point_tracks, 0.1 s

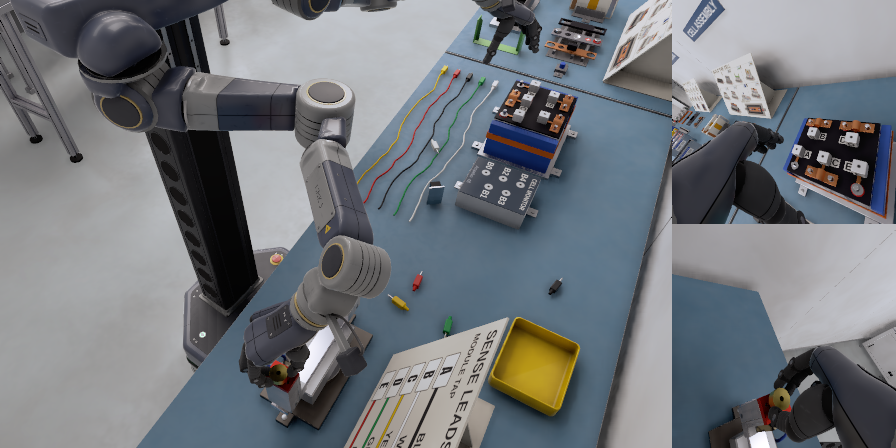R -83 217 774, 1 64 77, -97 18 -14, 20, tips 16 29 124, 24 64 125, 6 64 125, -10 41 63, -21 40 57. L 397 -388 1202, 8 67 74, -95 27 -15, 96, tips 15 12 123, 21 -106 124, 4 -106 125, -13 -107 122, -28 -104 102. Base. Camera 902, -1 -64 -76
0: (269.5, 331.6, 0.682)
1: (291.5, 368.7, 0.776)
2: (264.5, 374.6, 0.771)
3: (0.016, 0.029, 0.124)
4: (0.024, 0.064, 0.125)
5: (0.006, 0.064, 0.125)
6: (-0.010, 0.041, 0.063)
7: (-0.021, 0.040, 0.057)
10: (519.6, -0.4, 1.113)
11: (487.0, 57.5, 1.193)
12: (533.2, 45.9, 1.210)
13: (0.015, 0.012, 0.123)
14: (0.021, -0.106, 0.124)
15: (0.004, -0.106, 0.125)
16: (-0.013, -0.107, 0.122)
17: (-0.028, -0.104, 0.102)
base: (0.000, 0.000, 0.000)

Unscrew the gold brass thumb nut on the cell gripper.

0: (269.3, 331.2, 0.681)
1: (285.1, 366.6, 0.778)
2: (270.2, 375.9, 0.769)
3: (0.016, 0.045, 0.119)
4: (0.023, 0.056, 0.123)
5: (0.006, 0.056, 0.122)
6: (-0.010, 0.041, 0.061)
7: (-0.020, 0.041, 0.055)
10: (519.4, -0.7, 1.113)
11: (486.8, 57.2, 1.193)
12: (533.0, 45.6, 1.210)
